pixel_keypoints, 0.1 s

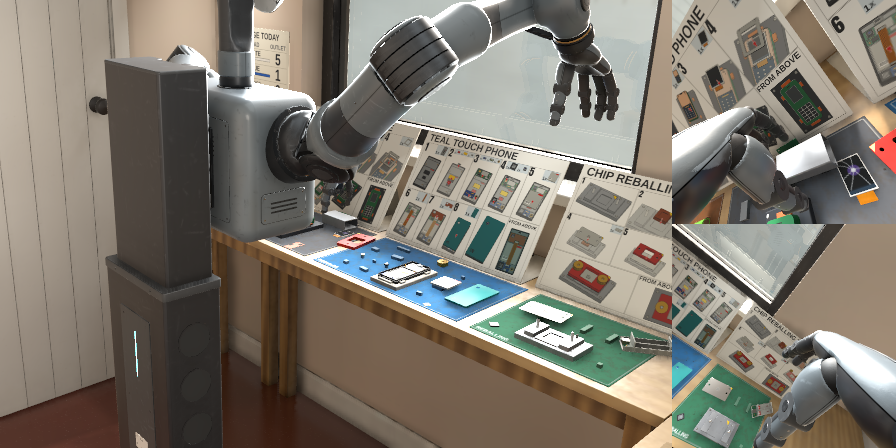R 414 -189 1325, -2 95 32, 75 -20 63, 96, tips 17 -13 122, 29 106 123, 6 107 125, -18 107 121. L -2 -55 2056, -9 91 40, -59 27 -76, 49, tips 17 -2 124, 28 -91 125, 6 -44 75, -13 -40 67. Base. Camera 667, 3 -95 -32

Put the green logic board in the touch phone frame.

R745231500t500500500 L506408492492473499506464494t500492500i499508500m500500500r500500500 B500500500
